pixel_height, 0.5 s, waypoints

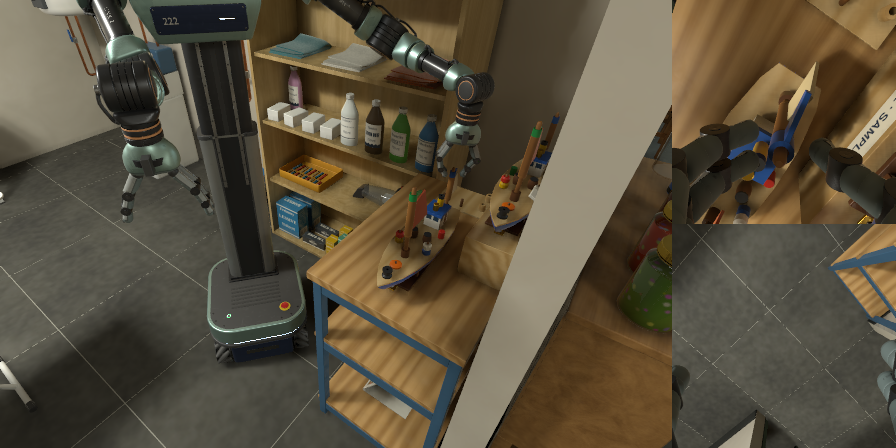R -319 435 598, 0 100 0, 97 0 23, 126, tips 0 -75 146, 12 74 147, -12 74 147. L 335 566 965, -4 100 -1, 99 4 -15, 34, tips 0 26 145, 12 -25 147, -12 -25 146. Base. Camera 785, 0 62 79, 100 0 0

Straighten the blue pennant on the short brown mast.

R168209350i500500500m500500500 L453170219500500500487t500493500i500508500m500507500 B500500500
